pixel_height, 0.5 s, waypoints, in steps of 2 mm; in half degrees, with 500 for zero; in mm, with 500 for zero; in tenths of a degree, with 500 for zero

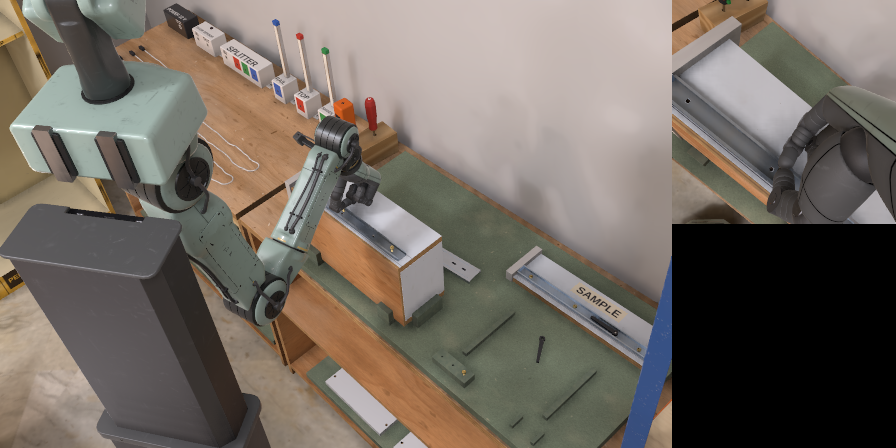R -140 1233 1244, -33 92 -19, 60 36 71, 0, tips 23 45 129, 25 65 131, 8 54 76, -14 51 68. Base. Camera 2252, -9 71 69, 99 13 0

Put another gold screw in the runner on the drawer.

R342209508500500500500t501508496i501495497m500500501r500500500
